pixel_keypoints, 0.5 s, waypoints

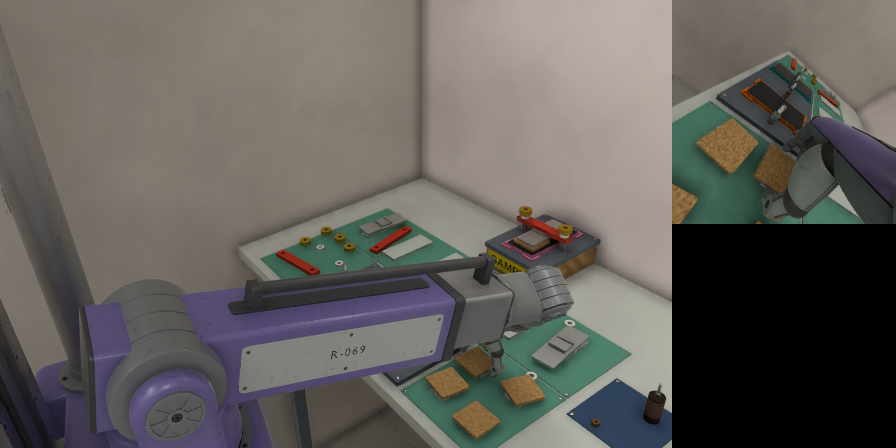R 249 234 1050, 7 86 50, -50 -40 77, 36, tips 15 10 122, 16 85 123, 6 36 87, -8 31 78, -18 32 70. Base. Camera 766, -7 -86 -50

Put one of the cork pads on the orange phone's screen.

R642620503648713507630689500t500504500i500491500m500500500r500500500l500500500
